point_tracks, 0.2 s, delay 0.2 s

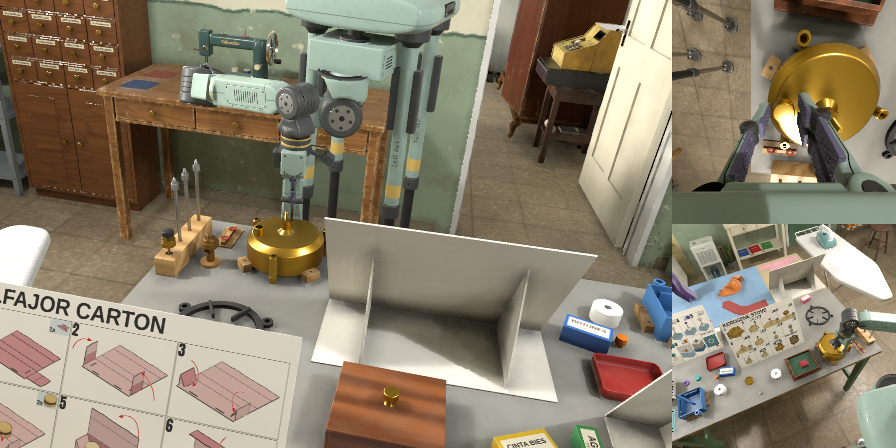R -97 -38 1287, -7 88 47, -6 47 -88, 35. Base. Camera 1485, 7 -88 -47
0: (294.4, 156.9, 1.230)
1: (293.9, 201.1, 1.311)
2: (290.7, 211.8, 1.262)
base: (0.000, 0.000, 0.000)

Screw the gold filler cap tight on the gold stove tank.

0: (294.3, 156.8, 1.230)
1: (283.6, 202.3, 1.302)
2: (301.1, 210.5, 1.272)
